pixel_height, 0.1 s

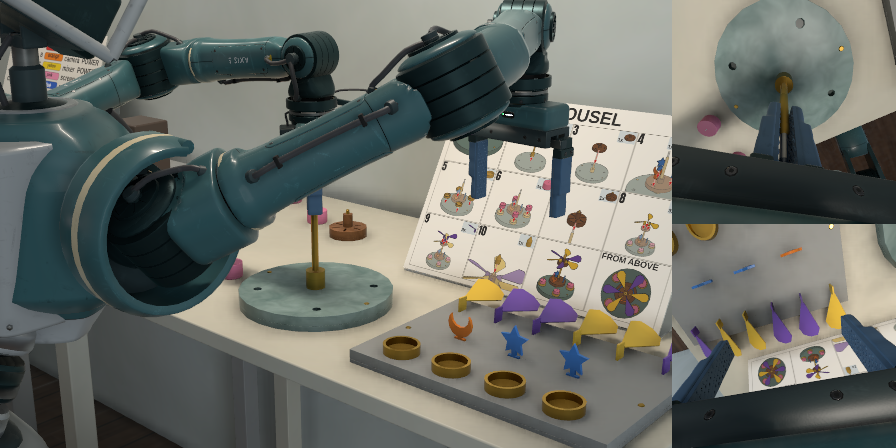R 220 318 1150, 0 100 0, -67 0 74, 110. L -35 368 1306, 1 100 0, 7 0 -100, 10. Base. Camera 496, 0 29 96, 100 1 0

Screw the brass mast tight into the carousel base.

R516196178 L313204128501501501490 B500500500
